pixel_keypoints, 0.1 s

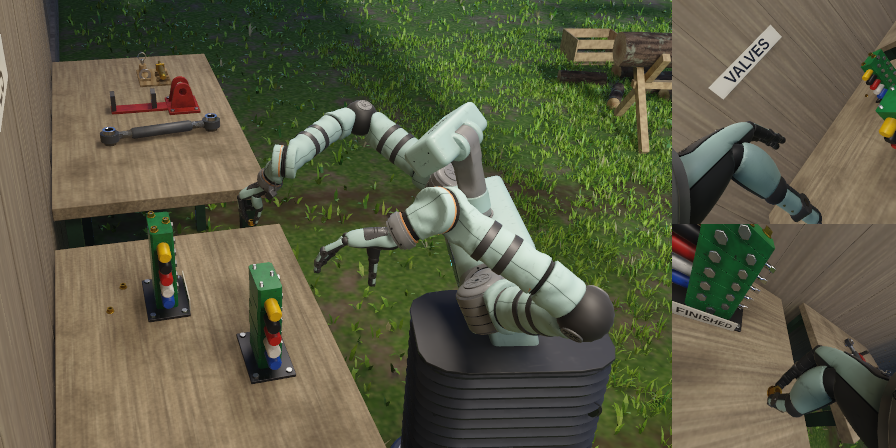R -215 -11 1992, 1 86 51, -92 -19 35, 2, tips 13 29 105, 13 50 105, 5 38 53. L 17 85 1353, -37 81 46, 93 30 22, 81, tips 13 11 103, 20 -88 105, 5 -90 105. Base. Camera 1157, 4 -86 -51

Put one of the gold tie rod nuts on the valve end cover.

R414427474420492476414491474t501511496i502489496m500500500 L535487500t500500500i500498499m500500500 B500500500
